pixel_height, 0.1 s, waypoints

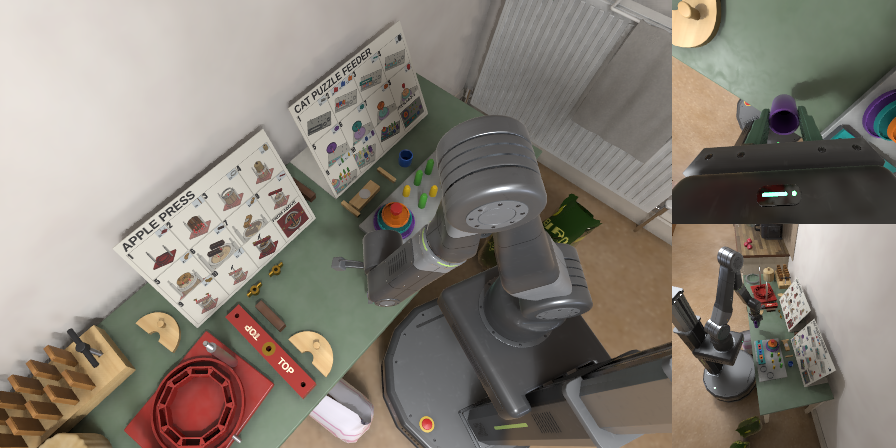R 65 977 321, -1 100 0, 3 0 100, 39. Base. Camera 1068, -3 89 45, 100 3 0

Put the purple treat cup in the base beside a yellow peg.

R394264106500500499490 B500500500
